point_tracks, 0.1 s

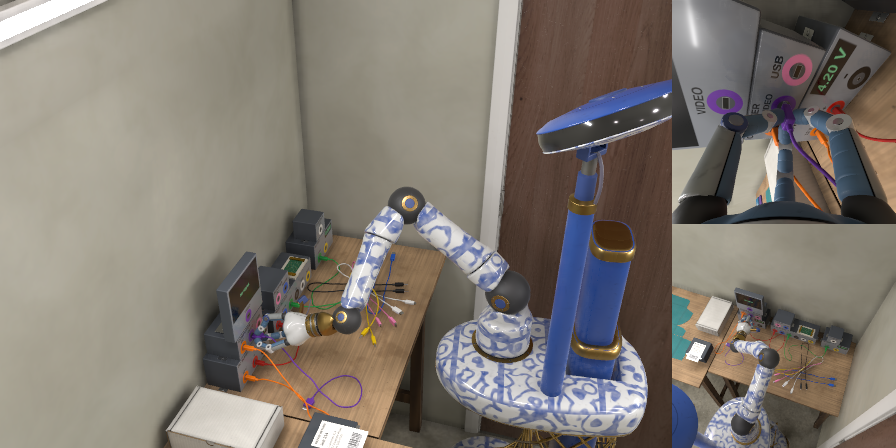R -200 291 1832, -91 21 37, 31 93 22, 9, tips 0 -7 143, 10 12 144, -12 10 144. Base. Camera 2189, -4 -84 -54
0: (299.2, 326.7, 1.788)
1: (256.8, 329.0, 1.829)
2: (260.5, 339.0, 1.835)
3: (0.000, -0.007, 0.143)
4: (0.010, 0.012, 0.144)
5: (-0.012, 0.010, 0.144)
base: (0.000, 0.000, 0.000)

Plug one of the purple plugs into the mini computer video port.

0: (297.1, 326.2, 1.790)
1: (254.8, 328.2, 1.831)
2: (258.6, 338.6, 1.838)
3: (0.002, 0.012, 0.130)
4: (-0.013, -0.012, 0.123)
5: (0.010, -0.004, 0.128)
